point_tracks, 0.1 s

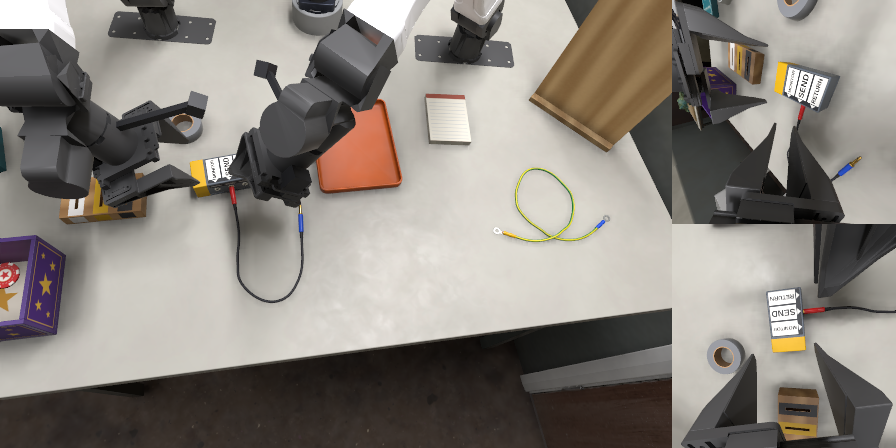R -225 -97 659, 25 27 93, 33 88 -34, 75. L -139 -80 638, -68 48 55, 69 15 71, 21. Camera 1446, 6 -41 -91
0: (131.1, 119.8, 0.547)
1: (179.3, 133.1, 0.675)
2: (192.7, 185.3, 0.642)
10: (290.6, 117.8, 0.571)
11: (251.0, 171.7, 0.652)
12: (227.6, 165.1, 0.623)

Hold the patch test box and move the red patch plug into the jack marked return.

0: (131.2, 120.6, 0.549)
1: (180.5, 133.5, 0.676)
2: (192.4, 186.2, 0.644)
10: (289.0, 120.5, 0.575)
11: (248.7, 173.9, 0.655)
12: (225.6, 167.2, 0.626)
